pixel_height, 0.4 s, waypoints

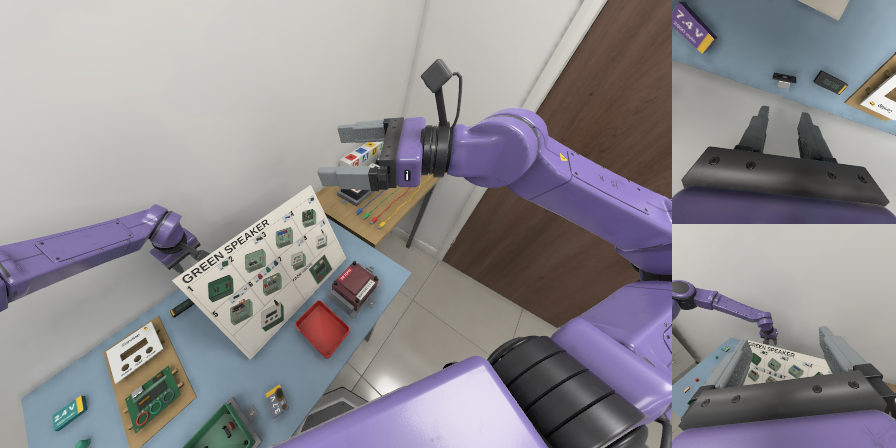R 3 185 313, -93 21 30, 27 -14 95, 94. L -441 574 360, -22 97 13, -51 -1 -86, 42. Base. Head -19 48. Camera 696, 0 74 67, 100 0 0

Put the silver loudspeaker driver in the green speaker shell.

R337153512500500500500 L200276023501500500500 B500500500
